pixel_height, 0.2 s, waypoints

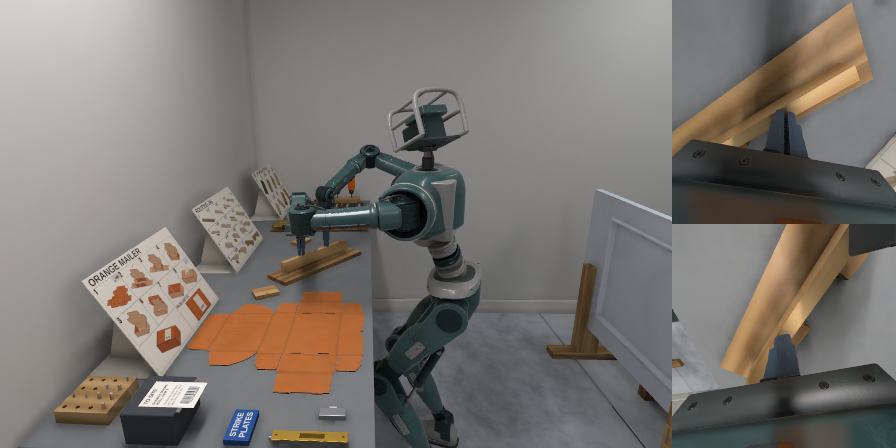R -56 578 1632, -1 100 1, -100 -1 0, 0. L -152 578 1535, -1 100 0, -100 -1 1, 3. Base. Camera 656, -1 29 96, 100 3 0

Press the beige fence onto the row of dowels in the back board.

R325243075500501500500 L300252074500500499502 B500500500
